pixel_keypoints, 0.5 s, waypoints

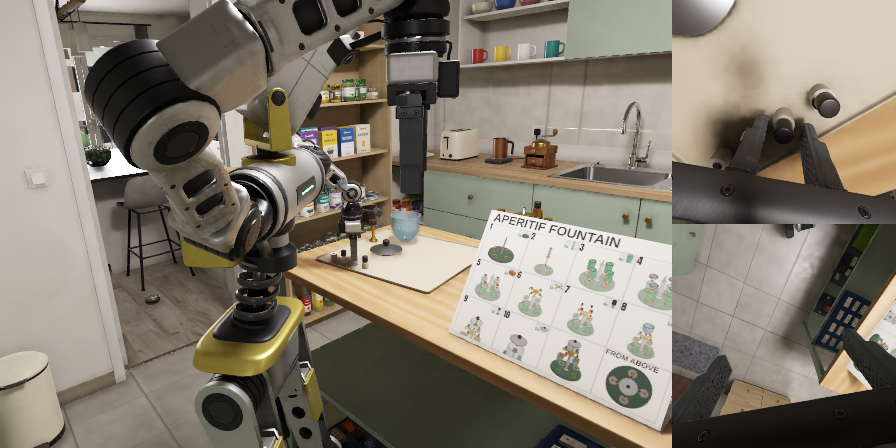R 88 -60 507, 5 96 29, 23 -29 93, 110. L 58 98 1454, 5 96 29, -1 29 -96, 32. Base. Camera 555, -5 -96 -29

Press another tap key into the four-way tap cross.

L515491500517546506517541494 B500500500
